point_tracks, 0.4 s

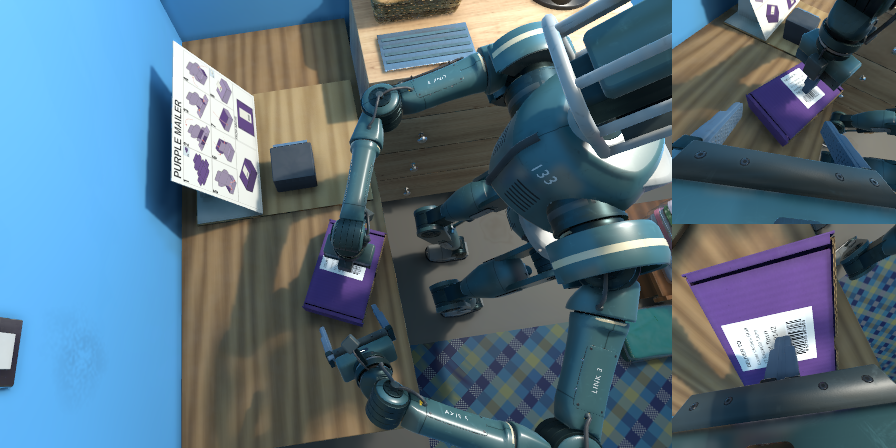R 36 96 982, 5 35 94, 96 24 -14, 0. L 30 210 826, -27 -43 86, 92 -38 9, 110. Base. Camera 1822, -5 -35 -94
0: (348.2, 247.1, 0.869)
1: (345.3, 259.9, 0.983)
2: (352.9, 261.9, 0.980)
10: (368.2, 363.2, 0.722)
11: (376.8, 309.2, 0.832)
12: (321.0, 333.8, 0.820)
base: (0.000, 0.000, 0.000)

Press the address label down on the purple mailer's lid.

0: (357.2, 249.1, 0.864)
1: (353.5, 261.7, 0.977)
2: (361.1, 263.7, 0.974)
10: (368.1, 363.3, 0.722)
11: (376.8, 309.2, 0.832)
12: (321.0, 333.8, 0.820)
